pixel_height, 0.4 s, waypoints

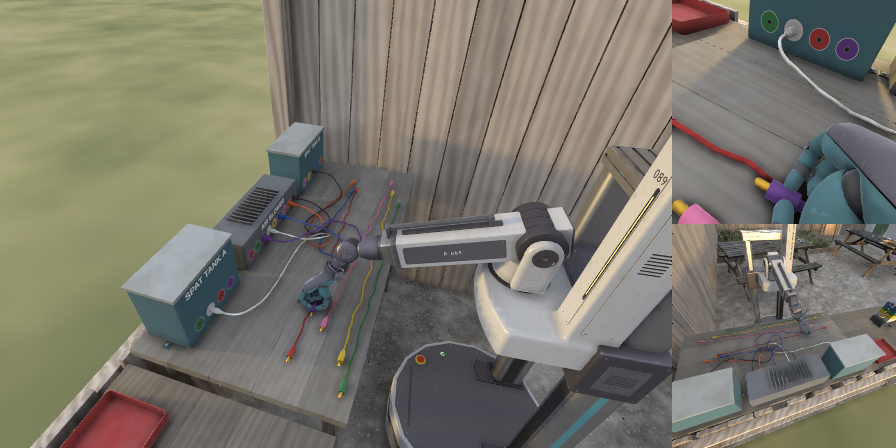R -49 903 701, 5 91 -42, -97 13 18, 0, tips 17 39 104, 19 62 102, 7 32 72, -8 28 66, -17 30 57. Base. Camera 902, 1 62 78, 100 -2 0

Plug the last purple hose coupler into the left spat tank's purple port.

R314310000500500500500t505525479i504479486m500501498r500501496l500501500 B500500500
